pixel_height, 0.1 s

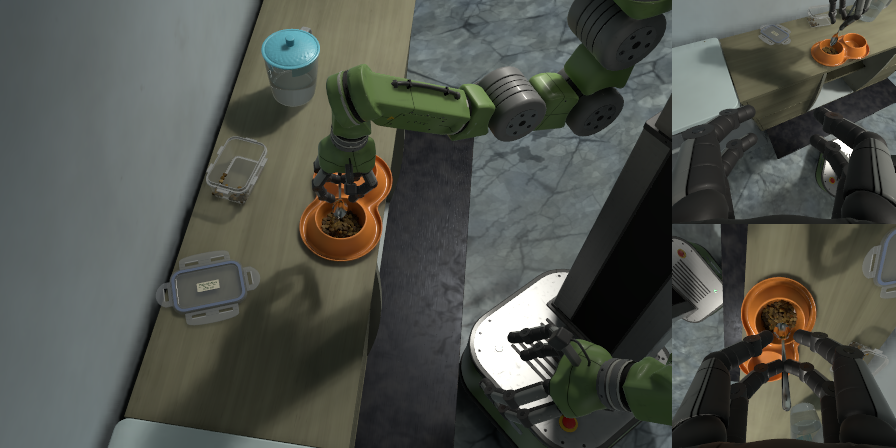R 4 994 758, -8 99 9, -99 -7 -9, 22, tips 18 -19 146, 18 19 147, -18 6 143, -18 -7 142. L 230 902 378, -60 69 40, 56 1 83, 64, tips 18 40 147, 18 -40 147, -18 -40 146, -18 40 146. Camera 1128, 0 82 57, 100 0 0

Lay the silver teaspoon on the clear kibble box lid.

R335179148501502500499t500500501i500500500m500482489r500518489 L509369227500500500501t500499500i500500500m500499500r500501500
